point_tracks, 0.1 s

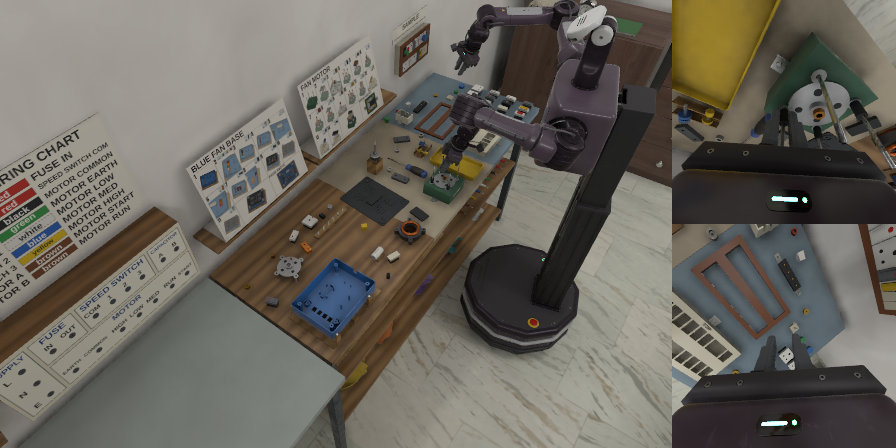R 545 -682 2137, -16 43 89, -37 -86 35, 22. L 436 -228 1964, -28 59 76, -14 76 -64, 12. Base. Camera 1440, -6 -65 -76
0: (469.0, 48.7, 2.030)
1: (460.3, 72.5, 2.129)
2: (455.9, 65.3, 2.144)
10: (456.1, 146.1, 1.873)
11: (442.2, 169.7, 1.954)
12: (442.2, 164.4, 1.974)
base: (0.000, 0.000, 0.000)

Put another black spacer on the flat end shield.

10: (456.1, 146.3, 1.874)
11: (442.2, 170.9, 1.951)
12: (442.2, 163.5, 1.979)
